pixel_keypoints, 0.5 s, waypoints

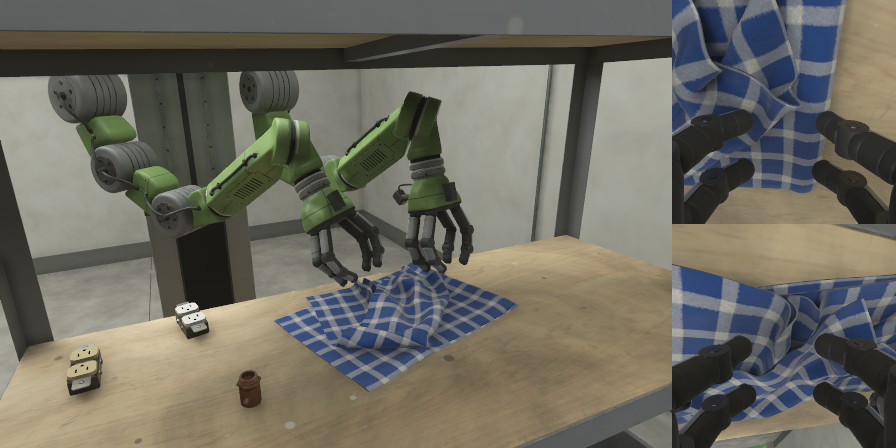R 39 78 740, 48 87 -4, 75 -39 53, 39, tips 18 -28 146, 18 28 147, -18 28 147, -18 -28 147. L 191 64 757, 20 98 8, 81 -21 55, 39, tips 19 28 146, 18 -28 146, -18 -28 147, -18 28 147. Camera 1298, -4 -95 -30

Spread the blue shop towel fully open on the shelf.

R501473500518574502532566480t500509499i500487497m500487497r500513497 L599457489622555480590564496t500500500i500500500m500500500r500500500
